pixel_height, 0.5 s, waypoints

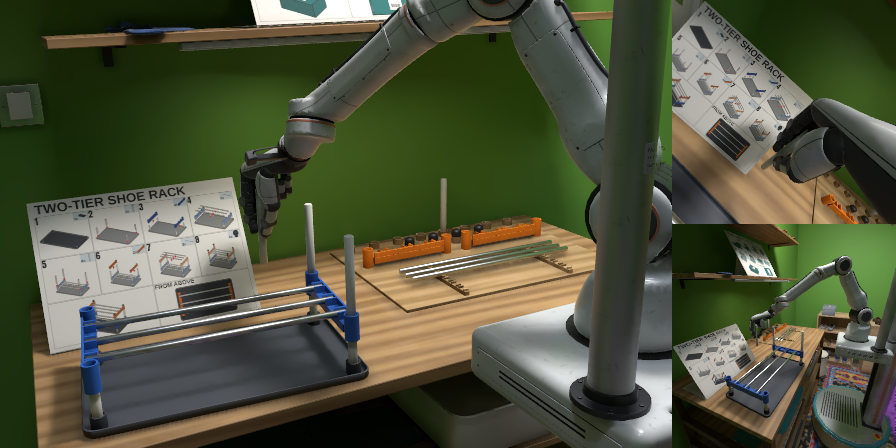R -166 406 1349, -10 98 16, -56 -19 81, 5, tips 21 52 176, 33 78 177, 9 80 178, -15 61 79, -31 59 72. Base. Camera 602, -1 29 96, 100 4 0

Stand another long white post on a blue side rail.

R178240213498465500495t500509497i499495498m500495498r500500500l501500500 B500500500
